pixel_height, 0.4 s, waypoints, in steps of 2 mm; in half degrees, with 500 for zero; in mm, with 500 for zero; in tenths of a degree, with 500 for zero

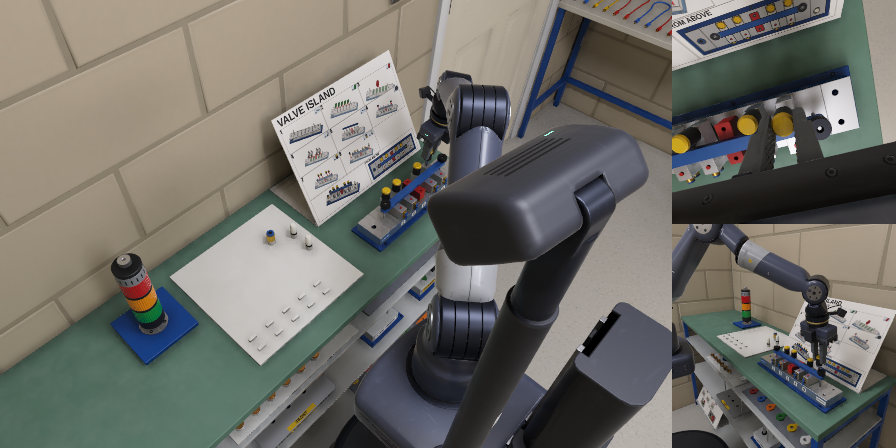R 245 985 1087, -12 99 12, 69 -1 72, 20. Base. Camera 1904, 0 76 65, 100 0 0

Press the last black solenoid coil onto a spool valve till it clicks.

R428153455500500500480 B500500500
